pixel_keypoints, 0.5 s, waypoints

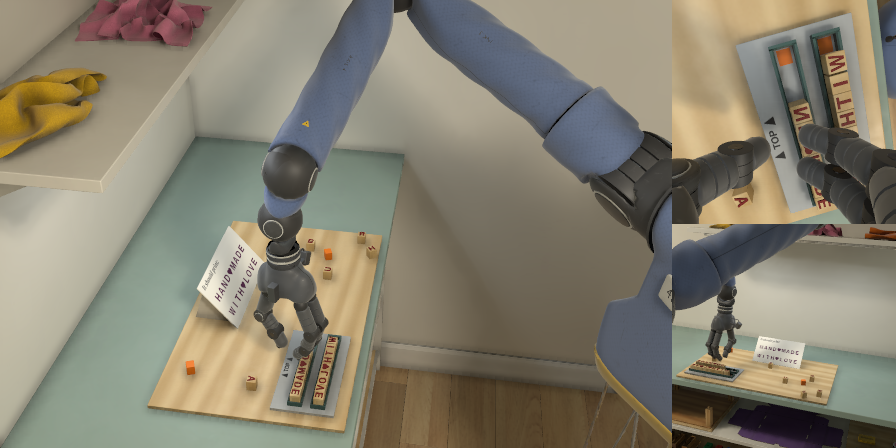R -82 218 1526, 5 86 51, 88 21 -43, 22, tips 0 -23 177, 15 21 178, -15 22 178. Base. Camera 1920, 1 -82 -57

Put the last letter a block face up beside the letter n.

R439606487440674495442699480t500500500i500500500m500500500 B500500500
